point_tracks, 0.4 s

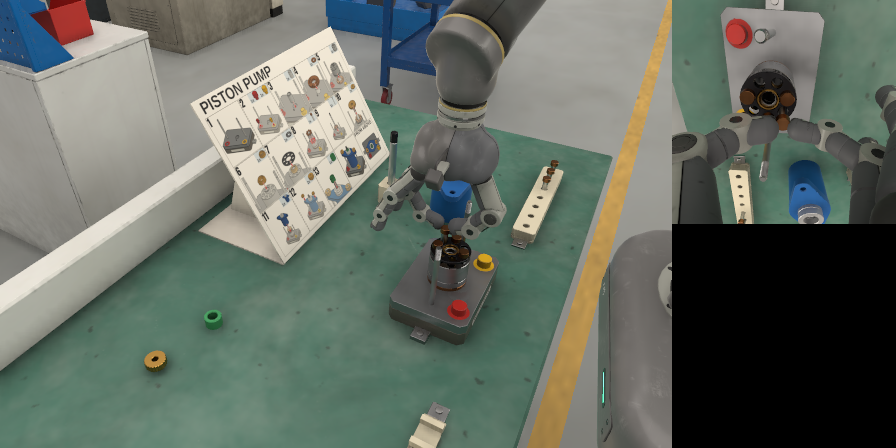R 162 6 787, 2 79 61, -86 -30 41, 7, tips 0 -17 158, 30 95 176, 0 13 160, -30 95 177. Base. Camera 609, -1 -79 -61
0: (454.0, 156.6, 0.714)
1: (452.9, 229.5, 0.781)
2: (435.5, 224.0, 0.792)
3: (0.000, -0.017, 0.158)
4: (0.030, 0.095, 0.176)
5: (0.000, 0.013, 0.160)
6: (-0.030, 0.095, 0.177)
base: (0.000, 0.000, 0.000)

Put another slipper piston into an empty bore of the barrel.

0: (452.5, 166.1, 0.723)
1: (449.2, 236.5, 0.792)
2: (436.7, 232.4, 0.800)
3: (0.000, -0.011, 0.154)
5: (0.000, 0.004, 0.155)
6: (-0.030, 0.094, 0.177)
